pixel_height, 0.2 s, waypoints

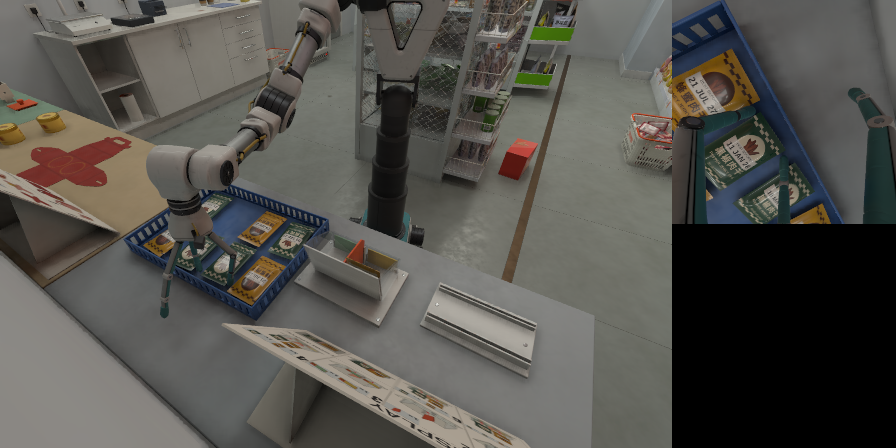R -326 591 452, -7 99 -15, -100 -8 -5, 135, tips 0 -56 199, 95 55 195, -48 28 200. Base. Camera 617, -2 68 74, 100 3 0

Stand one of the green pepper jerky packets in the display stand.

R205282019500500500499t500500500i500500500m500500500 B500500500
